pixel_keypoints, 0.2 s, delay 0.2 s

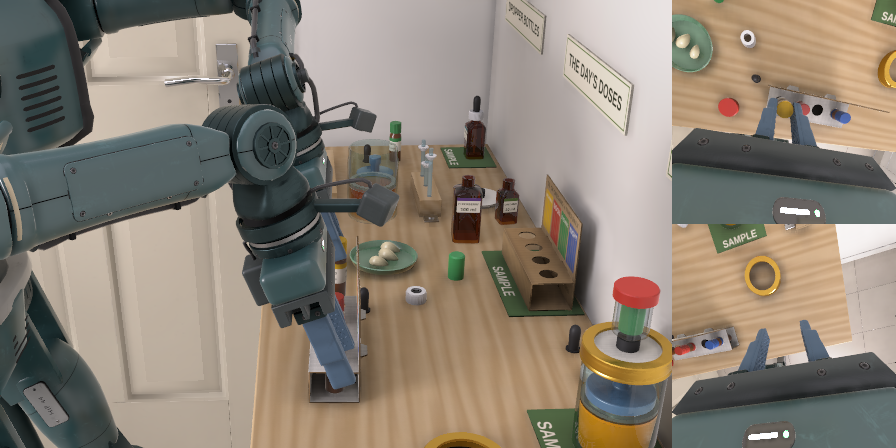R 3 115 765, 35 85 39, 0 42 -91, 44. L -1 26 1053, 34 86 38, -1 41 -91, 20. Base. Camera 589, 0 -91 -42

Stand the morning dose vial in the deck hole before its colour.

R453522500 L463415508498554510499535506 B500500500
